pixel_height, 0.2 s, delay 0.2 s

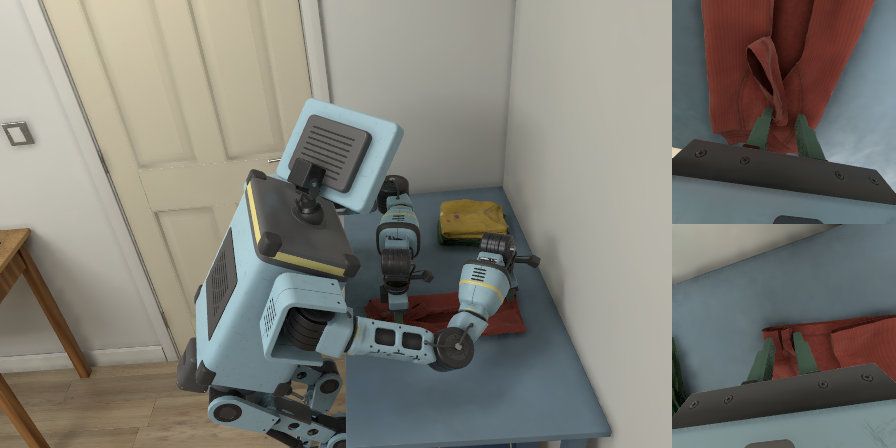R 366 1128 1205, 25 95 19, 4 19 -98, 27. L 49 1115 1124, -1 100 7, -1 7 -100, 33. Base. Camera 1157, -6 57 82, 99 11 0

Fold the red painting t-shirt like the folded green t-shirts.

R507290029471508500504 L397317041481500501506 B500500500
